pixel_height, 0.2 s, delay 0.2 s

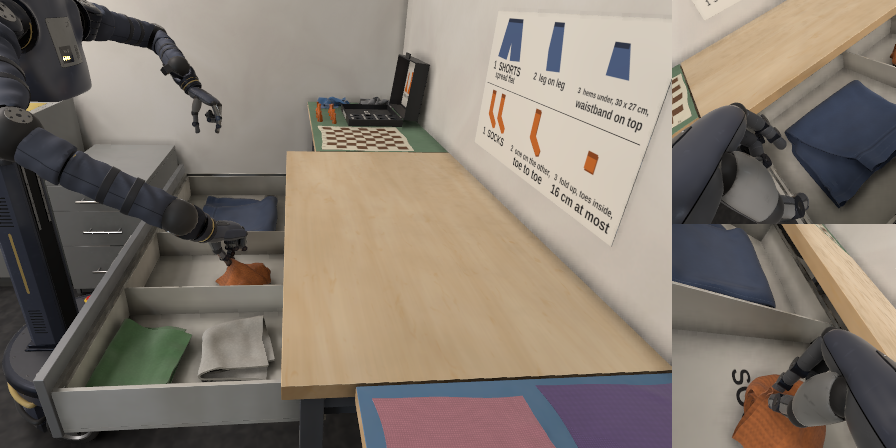R -232 561 922, 11 98 18, 52 -21 83, 0, tips 15 38 125, 17 51 126, 6 45 63, -11 43 56, -22 42 51. L -398 379 1412, 2 95 -32, -97 9 21, 34, tips 15 -13 124, 15 -80 125, 7 -44 74, -10 -41 66, -21 -39 59. Base. Camera 624, 2 45 89, 100 -4 0

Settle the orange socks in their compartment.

R233253070504513497501t502517494i502485494m500499501r500500500l501499501 L206128245500500500501t500500500i500500500m500500500r500500500l501500499 B500500500
